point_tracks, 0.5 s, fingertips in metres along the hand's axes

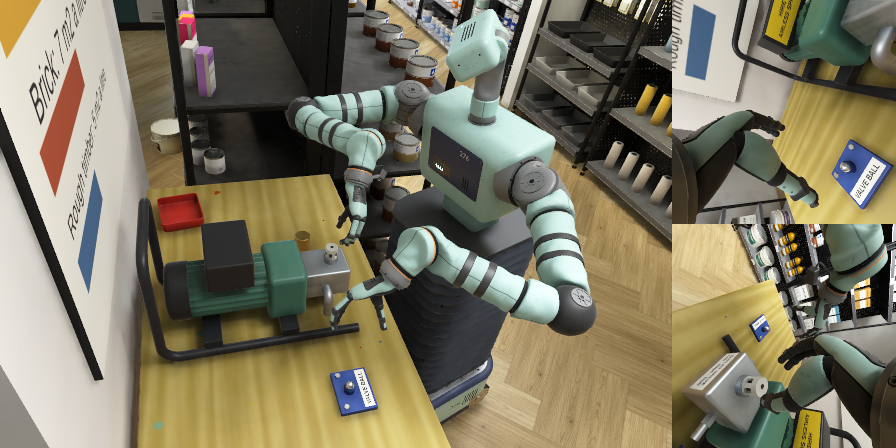R 16 20 1147, -48 74 48, 22 63 -75, 46, tips 13 10 105, 20 69 105, 5 69 105. L 46 201 993, -11 95 29, 98 6 17, 81, tips 13 10 103, 20 -89 104, 6 -90 105. Base. Camera 963, 7 -77 -63
0: (368.6, 191.5, 1.089)
1: (338.8, 222.6, 1.171)
2: (345.4, 241.1, 1.122)
3 thumb: (0.013, 0.010, 0.105)
4 index: (0.020, 0.069, 0.105)
5 middle: (0.005, 0.069, 0.105)
10: (366.0, 268.4, 0.958)
11: (382.9, 325.0, 1.001)
12: (333.4, 323.7, 0.984)
13 thumb: (0.013, 0.010, 0.103)
14 index: (0.020, -0.089, 0.104)
15 middle: (0.006, -0.090, 0.105)
base: (0.000, 0.000, 0.000)

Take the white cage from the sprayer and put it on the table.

0: (363.3, 199.0, 1.100)
1: (334.4, 230.0, 1.181)
2: (340.1, 247.1, 1.135)
3 thumb: (0.013, 0.013, 0.105)
4 index: (0.020, 0.067, 0.105)
5 middle: (0.005, 0.067, 0.105)
10: (365.9, 268.4, 0.958)
11: (383.0, 325.0, 1.001)
12: (333.5, 323.8, 0.984)
